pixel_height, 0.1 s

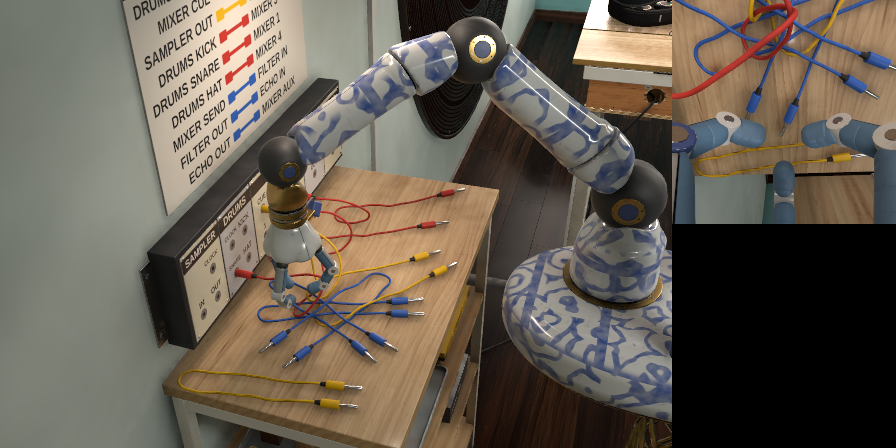R -103 782 958, 1 100 0, 61 -1 -80, 32, tips 0 -24 133, 20 12 133, -21 12 133. Base. Camera 896, -3 56 83, 100 5 0

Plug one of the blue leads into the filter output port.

R290295106500477501499t500500500i500500500m500500500 B500500500
